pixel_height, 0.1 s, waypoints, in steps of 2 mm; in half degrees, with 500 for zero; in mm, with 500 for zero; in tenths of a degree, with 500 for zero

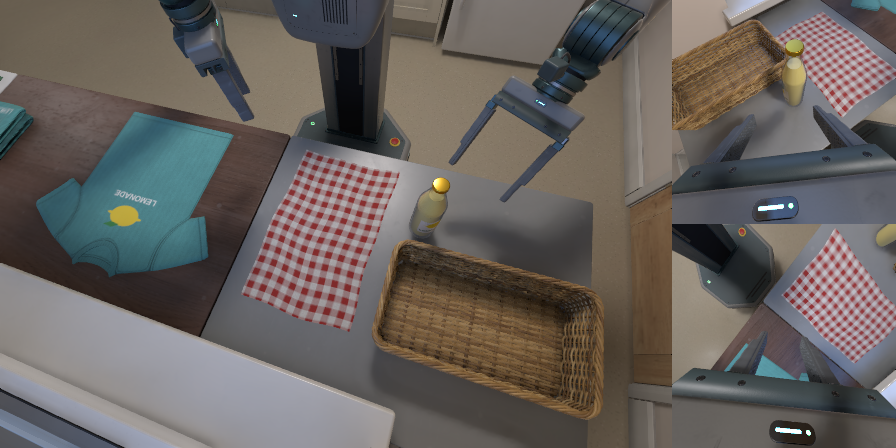R -217 460 464, 9 100 -1, 24 -3 -97, 61. L 241 536 317, -46 78 -43, -70 -2 71, 107. Base. Camera 1437, -7 92 39, 100 7 0

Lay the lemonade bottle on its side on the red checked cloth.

R246092478501523497492 L456179455490508507500 B500500500
